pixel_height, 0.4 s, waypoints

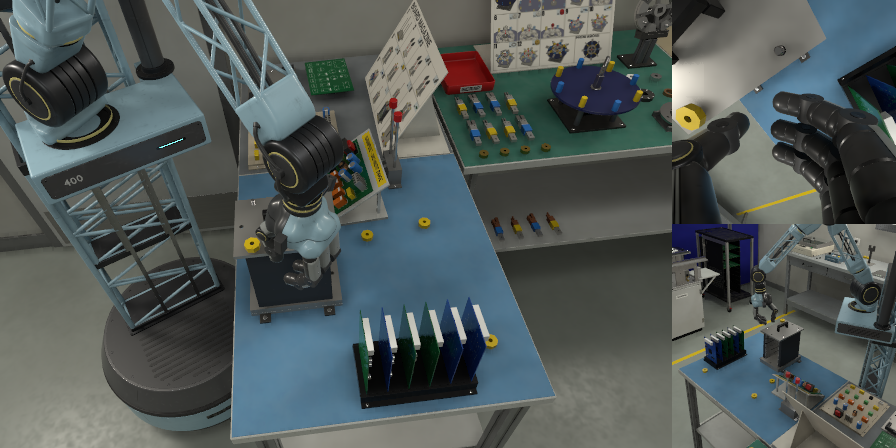R -91 699 524, -11 99 7, 85 13 -51, 23, tips 0 -50 176, 30 -2 169, 0 -4 168, -30 -2 169. Base. Camera 928, -3 75 66, 100 4 0

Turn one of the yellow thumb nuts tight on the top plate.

R294266229499499499514t500487500i500500501m500500500r500501501
